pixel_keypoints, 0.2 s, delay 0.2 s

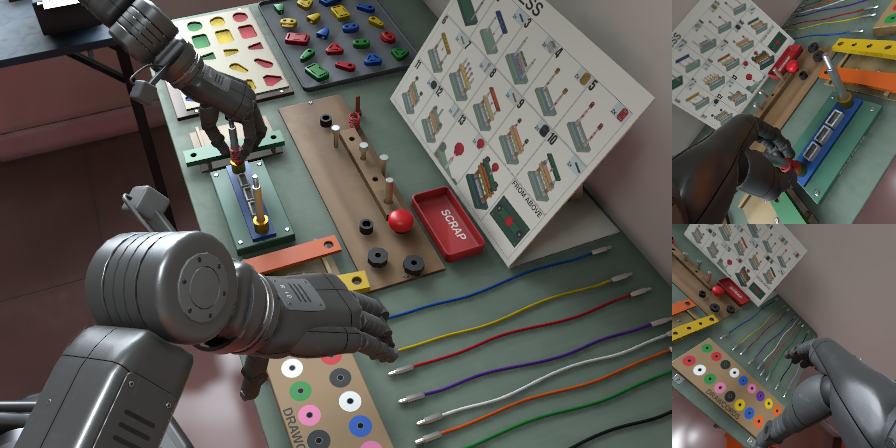R -24 120 616, 1 67 74, 86 -38 33, 96, tips 15 -12 123, 21 106 124, 4 106 125, -13 107 122, -28 104 102. L -157 -118 1067, 1 67 75, -100 -4 5, 14, tips 14 -31 125, 24 -59 125, 6 -62 125, -10 -43 56, -22 -42 51. Camera 784, -1 -67 -74

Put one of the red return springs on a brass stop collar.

L389292500384385500415387500t500507500i500490500m500494500r500501502l501500500
